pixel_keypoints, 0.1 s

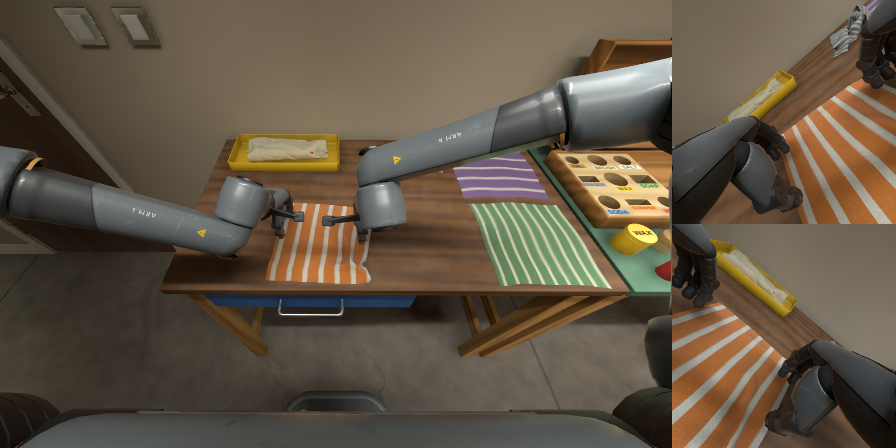R 62 10 635, 1 61 79, 4 -79 61, 50, tips 17 14 124, 27 80 125, 6 80 125, -16 80 121. L -131 -3 642, 0 61 79, -5 79 -61, 50, tips 17 -13 124, 27 -80 125, 6 -80 125, -16 -80 121. Base. Head 0 52. Camera 1416, 0 -62 -79

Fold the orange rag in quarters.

R524465512520534507522496513t500500500i500500500m500501500r500500501 L438454522444518523449490515t500500500i500500500m500500500r500500500 B500500500 E501500
